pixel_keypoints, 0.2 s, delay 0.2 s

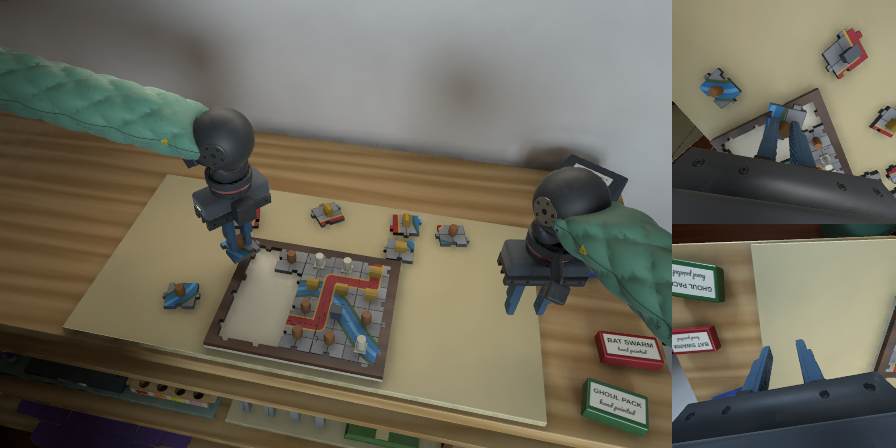R 285 122 791, -2 71 70, -100 -1 -1, 34. L -163 28 884, -2 71 70, 79 -42 45, 16. Camera 733, 2 -71 -70

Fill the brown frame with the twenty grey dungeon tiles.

R711539499705620499669619499 L437472477444546479440559481
